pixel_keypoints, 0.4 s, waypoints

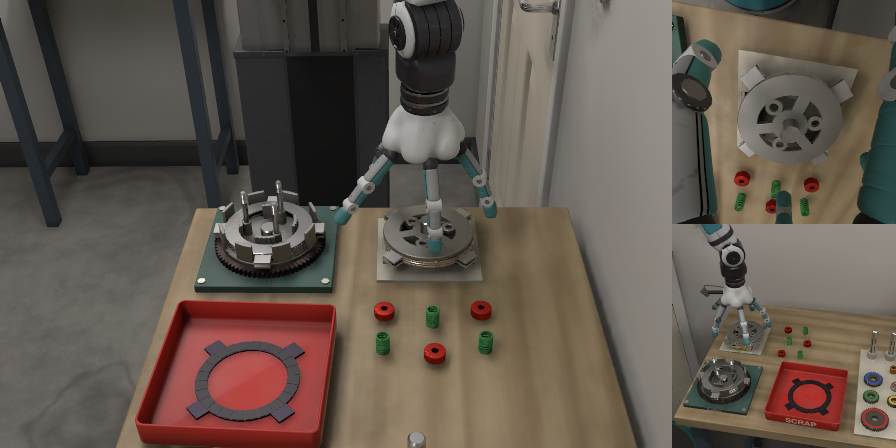R 116 -29 1098, 4 80 60, 66 42 -62, 158, tips 0 -90 146, 112 -37 129, 53 73 147, -53 73 147, -112 -36 129. Base. Camera 1562, -5 -80 -59

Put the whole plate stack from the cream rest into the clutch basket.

R585402529t500499500i500500500m500500500r500500500l500500500
